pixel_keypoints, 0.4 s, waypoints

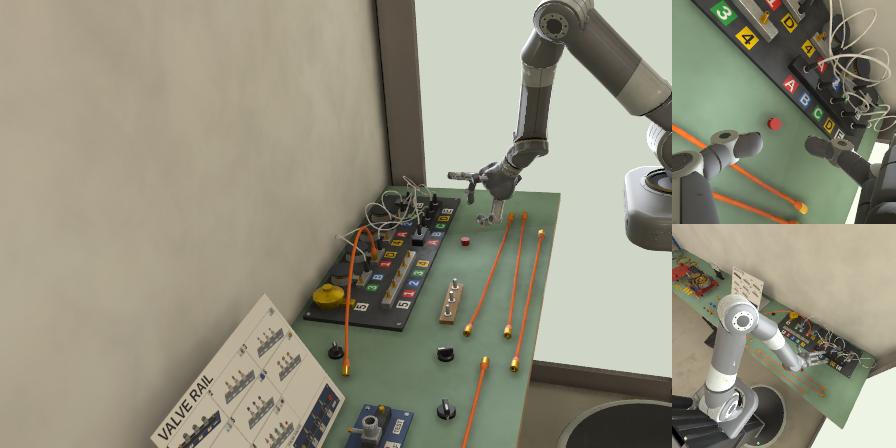R 395 -37 1921, -39 62 68, -28 -78 56, 45, tips 0 -35 158, 30 125 157, 0 33 160, -30 125 157. Base. Camera 1019, -12 -88 -46

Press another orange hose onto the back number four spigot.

R672419520666476520647454518t500499500i500500500m500500500r500500500 B500500500
